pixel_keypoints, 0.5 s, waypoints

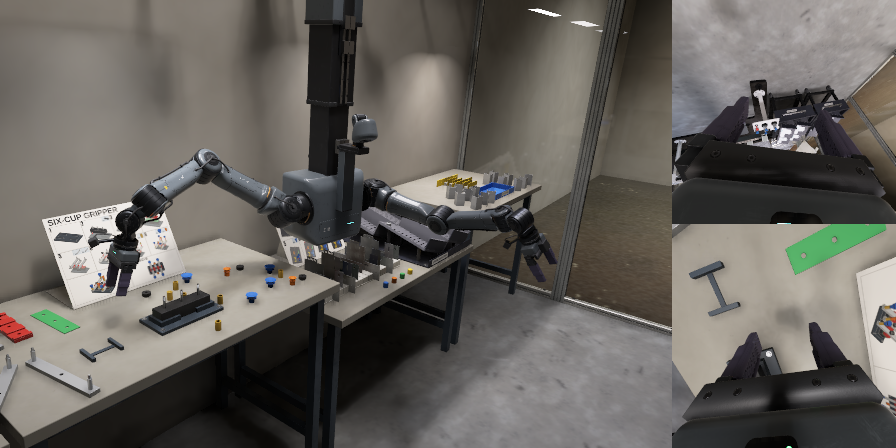R -653 188 1550, -26 96 14, -68 -28 67, 68. L 737 159 1824, 52 83 22, 62 -54 57, 94. Base. Camera 1658, 5 -95 -31

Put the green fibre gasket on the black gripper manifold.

R250563493237627479229610484 L693524500 B500500500
